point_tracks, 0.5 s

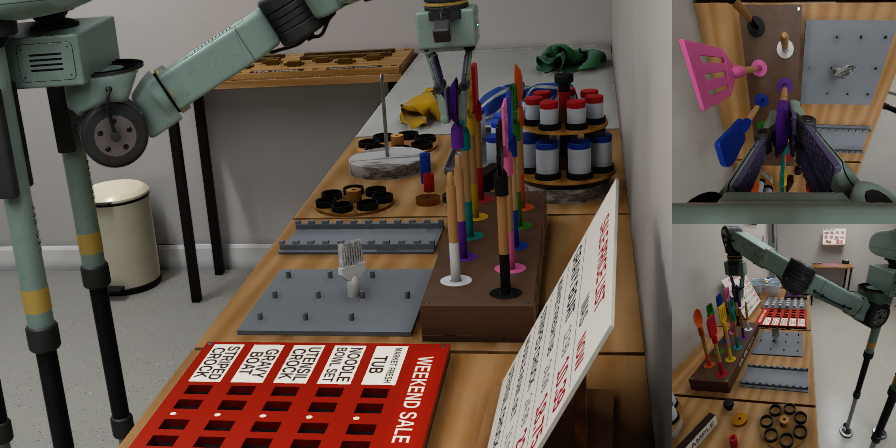R 174 -170 1651, 10 95 30, -97 3 23, 10. Base. Camera 655, -8 -95 -31
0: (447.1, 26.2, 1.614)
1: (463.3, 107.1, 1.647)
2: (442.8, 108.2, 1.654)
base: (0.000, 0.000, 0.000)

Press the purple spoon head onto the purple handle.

0: (445.7, 35.3, 1.617)
1: (459.1, 115.9, 1.651)
2: (445.6, 116.8, 1.655)
